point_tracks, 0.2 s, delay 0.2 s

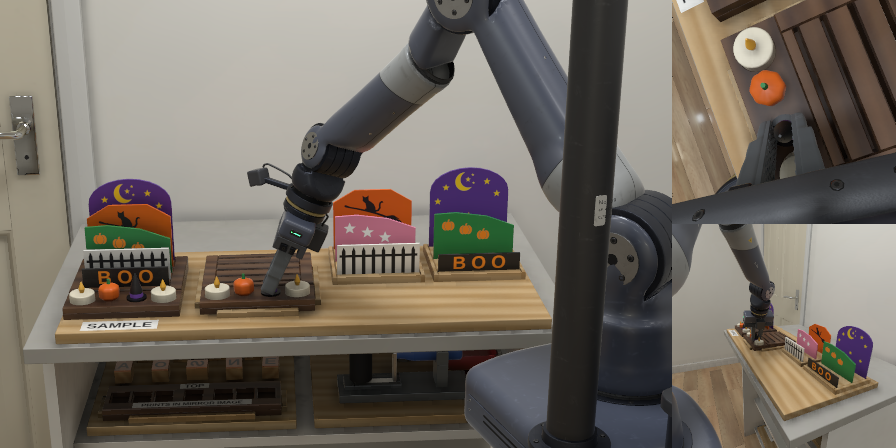R -97 86 1672, -40 86 33, 5 -34 94, 17. Camera 708, -1 -94 -34
0: (301.7, 211.9, 1.633)
1: (268.8, 285.7, 1.654)
2: (271.3, 276.1, 1.689)

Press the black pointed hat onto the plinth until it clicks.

0: (302.2, 213.0, 1.633)
1: (268.6, 288.3, 1.649)
2: (272.0, 275.2, 1.696)
